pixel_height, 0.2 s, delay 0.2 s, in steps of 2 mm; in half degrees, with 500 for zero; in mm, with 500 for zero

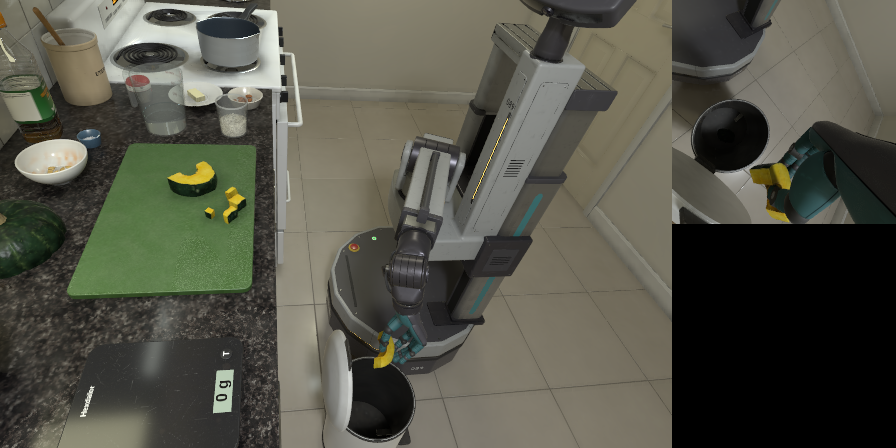R 215 865 491, -47 80 -36, 86 51 1, 16, tips 15 28 122, 20 59 122, 4 60 122, -12 54 119, -28 57 107. Camera 1503, 7 69 72, 100 -10 0

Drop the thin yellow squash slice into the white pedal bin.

R385372259511476507485t503523491i500488496m500492496l500500500
